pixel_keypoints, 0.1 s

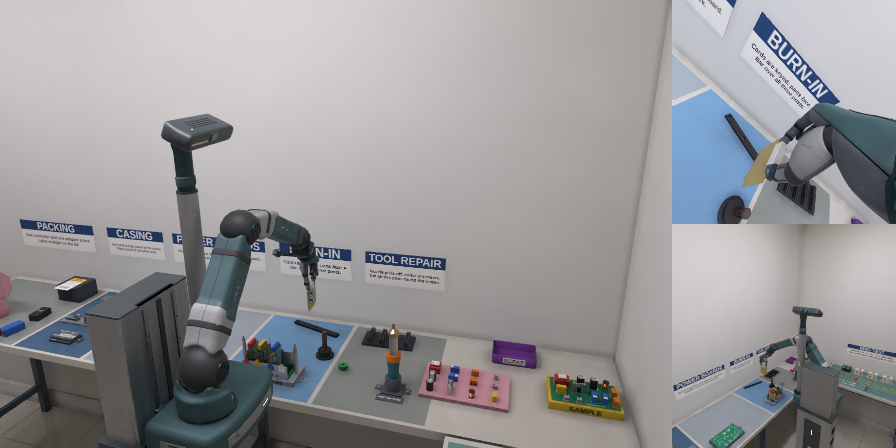R -88 207 1793, 5 96 28, 32 -29 90, 22, tips 14 21 124, 14 70 125, 7 45 62. Base. Camera 969, -3 -96 -29

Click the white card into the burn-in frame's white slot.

R467546477468597481470592473t501519496i503482495m500500500
